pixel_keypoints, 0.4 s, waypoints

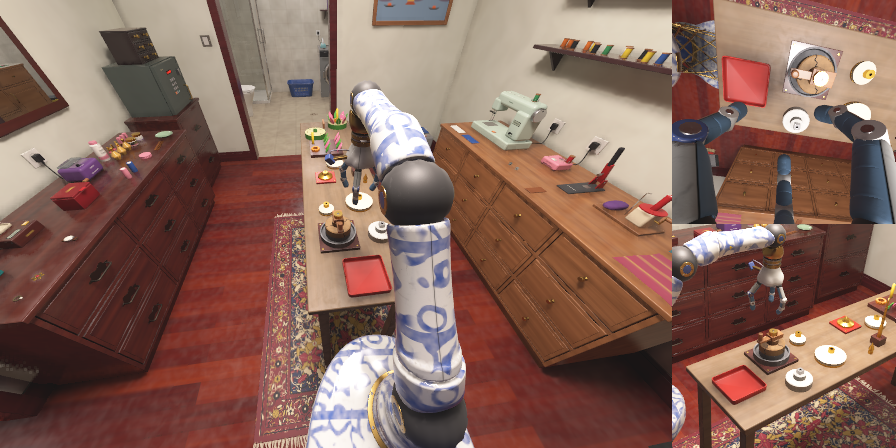R 68 -107 690, 0 72 70, 21 -68 70, 83, tips 0 -55 147, 40 24 147, -41 24 147. Base. Head -1 46. Camera 1508, 0 -71 -70

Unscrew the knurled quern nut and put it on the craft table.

R517407568504462593524450531t500516500i489494500m511494500 B501500501 E500498
